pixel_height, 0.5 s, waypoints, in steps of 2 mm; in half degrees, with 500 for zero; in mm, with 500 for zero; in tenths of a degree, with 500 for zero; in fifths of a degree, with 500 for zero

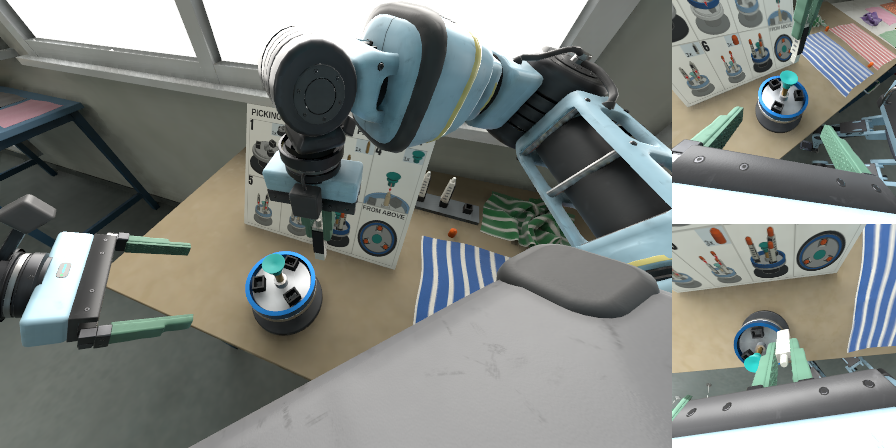R -26 277 220, 0 100 1, 97 0 -23, 17. L -218 293 140, 72 62 32, 40 0 -91, 108. Base. Head -25 50. Camera 1281, 0 77 64, 100 0 0

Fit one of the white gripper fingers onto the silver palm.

R281229498500512500494 L179281494 B500500500 E500500
